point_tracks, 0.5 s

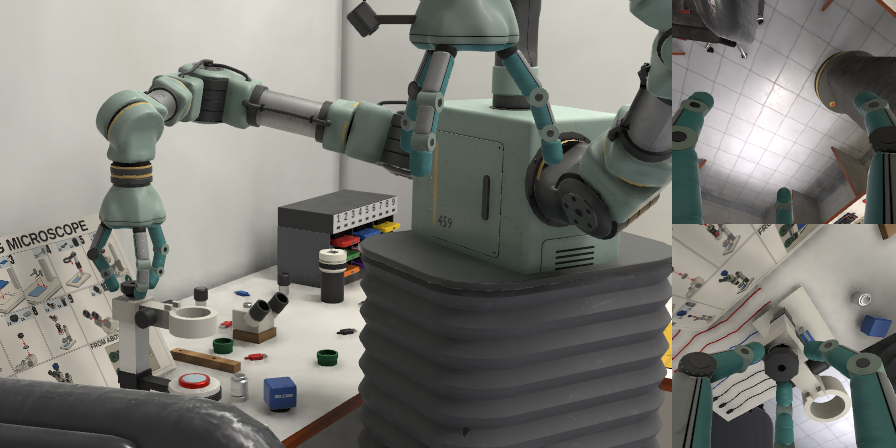R -297 88 1569, -2 98 21, 99 4 -9, 46, tips 0 -31 146, 27 16 147, -27 16 147. L 112 -67 960, -1 98 21, -50 -19 85, 142, tips 0 82 147, 71 -41 147, -71 -41 147. Base. Camera 638, 2 -98 -21
0: (131.3, 202.6, 1.544)
1: (111.4, 281.7, 1.572)
2: (155.3, 283.6, 1.566)
3: (0.000, -0.031, 0.146)
4: (0.027, 0.016, 0.147)
5: (-0.027, 0.016, 0.147)
10: (463.9, 12.7, 0.935)
11: (409.7, 137.9, 1.029)
12: (517.3, 160.8, 0.891)
13: (0.000, 0.082, 0.147)
14: (0.071, -0.041, 0.147)
15: (-0.071, -0.041, 0.147)
base: (0.000, 0.000, 0.000)

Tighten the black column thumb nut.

0: (131.3, 202.6, 1.543)
1: (118.7, 287.8, 1.540)
2: (147.5, 277.6, 1.597)
10: (463.8, 12.6, 0.935)
11: (409.6, 137.9, 1.029)
12: (517.3, 160.6, 0.891)
